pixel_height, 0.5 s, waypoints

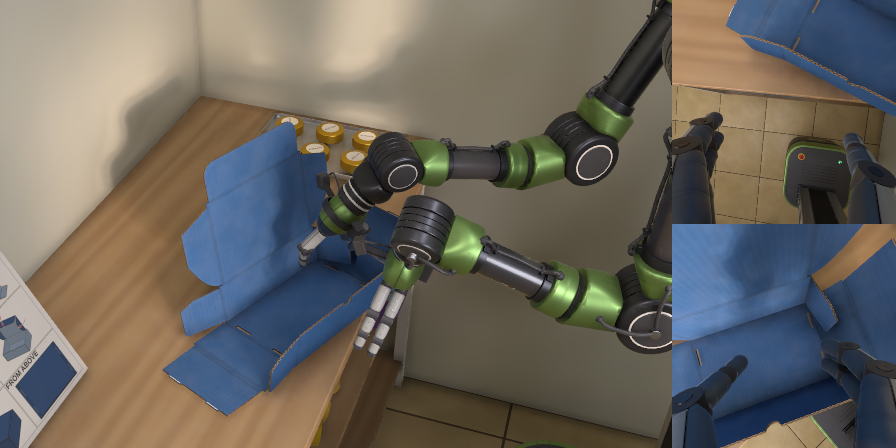R 21 979 1278, -20 91 35, 81 -5 59, 80, tips 0 -49 145, 12 48 147, -12 48 147. L 103 961 1082, -29 96 -2, 29 10 95, 126, tips 0 75 146, 12 -73 146, -12 -74 147. Base. Camera 1094, 2 59 81, 100 -4 0

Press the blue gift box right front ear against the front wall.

R318286019499500501499t500500500i500500500m500499500 L378317133t500500500i500500500m500500499 B500500500
